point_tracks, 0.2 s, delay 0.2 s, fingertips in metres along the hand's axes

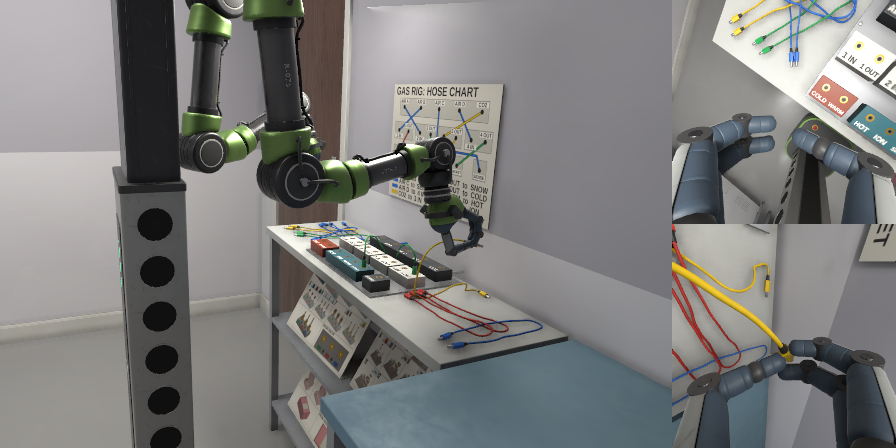R 316 49 1195, 66 65 38, 58 -76 30, 0, tips 0 -7 127, 12 13 131, -12 0 126. L -101 -118 1580, -16 85 50, 76 42 -49, 16, tips 0 17 129, 12 -16 131, -12 -16 131. Base. Camera 1334, 3 -97 -24
0: (442.5, 210.0, 1.149)
1: (470.5, 247.9, 1.192)
2: (474.9, 241.1, 1.198)
3 thumb: (0.000, -0.007, 0.127)
4 index: (0.012, 0.013, 0.131)
5 middle: (-0.012, 0.000, 0.126)
10: (306.9, 147.5, 1.521)
11: (306.1, 186.4, 1.572)
12: (297.5, 181.9, 1.589)
13 thumb: (0.000, 0.017, 0.129)
14 index: (0.012, -0.016, 0.131)
15 middle: (-0.012, -0.016, 0.131)
base: (0.000, 0.000, 0.000)

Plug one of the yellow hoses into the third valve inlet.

0: (400.6, 185.8, 1.168)
1: (427.0, 222.6, 1.222)
2: (432.9, 216.4, 1.223)
3 thumb: (0.000, 0.007, 0.118)
4 index: (0.012, -0.006, 0.118)
5 middle: (-0.012, -0.007, 0.122)
10: (306.7, 147.5, 1.521)
11: (306.0, 186.4, 1.572)
12: (297.3, 181.8, 1.589)
14 index: (0.012, -0.016, 0.130)
15 middle: (-0.012, -0.016, 0.130)
